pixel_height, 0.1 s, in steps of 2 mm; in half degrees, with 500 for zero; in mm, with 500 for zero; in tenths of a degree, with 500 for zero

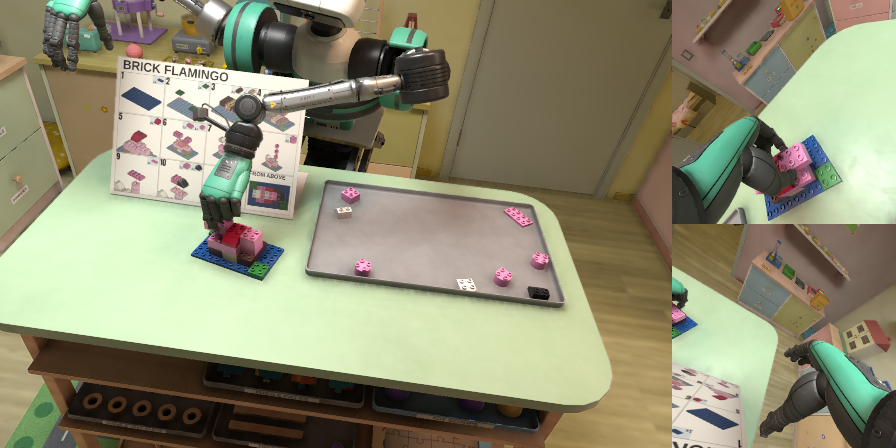R -455 393 964, 0 100 0, -29 0 -96, 96, tips 15 -12 123, 21 106 124, 4 106 125, -13 107 122, -28 104 102. L -180 624 754, 1 100 0, 38 0 92, 15, tips 14 -24 124, 15 -64 125, 6 -45 62, -10 -43 56, -22 -42 51. Base. Camera 1499, 5 63 77, 100 -7 0

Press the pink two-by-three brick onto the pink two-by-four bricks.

R089053553500500500500t500500500 L221222435500500500485t504469488i506531486m500500500r500500500l501501500 B500500500
